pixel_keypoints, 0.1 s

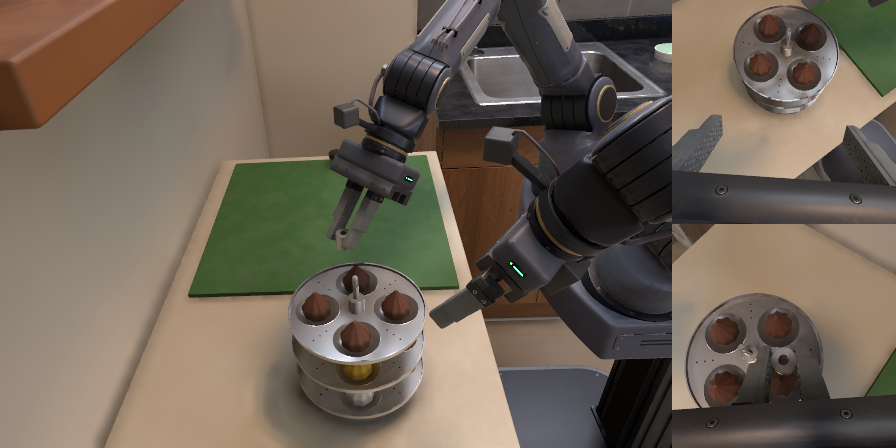R 10 16 708, -42 90 13, -66 -40 64, 21. L 145 61 547, -38 47 79, 65 -47 59, 110. Base. Camera 659, -6 -81 -58

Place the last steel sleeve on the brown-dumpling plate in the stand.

R553416454519548462509538444 L717507499664539499603640500 B500500500
